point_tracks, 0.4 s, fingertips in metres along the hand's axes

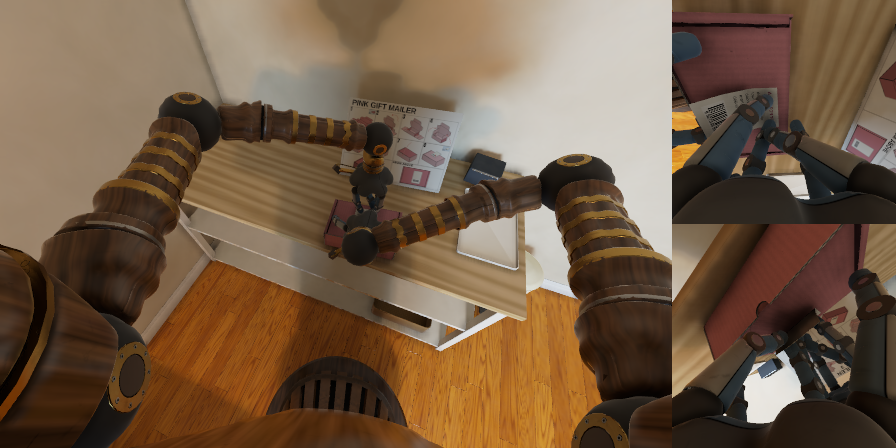R 109 8 851, 20 -15 97, 20 -96 -19, 0, tips 0 -6 179, 115 0 177, 0 10 178, -126 0 173. L 112 -75 908, 3 49 87, -51 -74 44, 0, tips 0 -28 160, 32 -5 189, -1 -34 189, -32 -4 189. Base. Head 8 55. Camera 1609, 0 -57 -82
0: (365.3, 232.5, 0.735)
1: (367.9, 228.5, 0.853)
2: (369.3, 222.6, 0.849)
3 thumb: (0.000, -0.006, 0.179)
4 index: (0.115, 0.000, 0.177)
5 middle: (0.000, 0.010, 0.178)
6 ring: (-0.126, 0.000, 0.173)
10: (370.2, 179.2, 0.804)
11: (365.6, 199.3, 0.913)
12: (368.9, 203.4, 0.904)
13 thumb: (0.000, -0.028, 0.160)
14 index: (0.032, -0.005, 0.189)
15 middle: (-0.001, -0.034, 0.189)
16 ring: (-0.032, -0.004, 0.189)
base: (0.000, 0.000, 0.000)
head: (0.140, 0.959)

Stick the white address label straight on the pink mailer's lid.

0: (365.4, 232.4, 0.734)
1: (367.9, 229.0, 0.853)
2: (369.5, 222.1, 0.848)
3 thumb: (0.000, -0.010, 0.179)
5 middle: (0.000, 0.014, 0.178)
10: (369.7, 180.8, 0.810)
11: (365.2, 200.4, 0.919)
12: (368.4, 204.5, 0.910)
13 thumb: (0.000, -0.029, 0.159)
14 index: (0.032, -0.005, 0.190)
15 middle: (-0.001, -0.031, 0.189)
16 ring: (-0.032, -0.004, 0.190)
head: (0.143, 0.959)
